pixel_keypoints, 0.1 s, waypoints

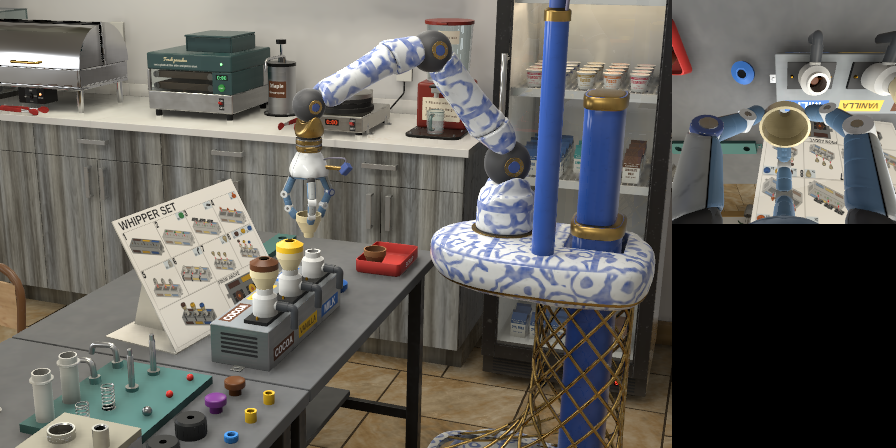R -62 -22 2188, -1 96 29, -78 17 -60, 52, tips 0 -33 146, 30 17 146, -29 17 146. Base. Camera 818, 0 -96 -28

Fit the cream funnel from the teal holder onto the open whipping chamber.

R474410488483484486463491490t500519493i475486488m523488491 B500500500
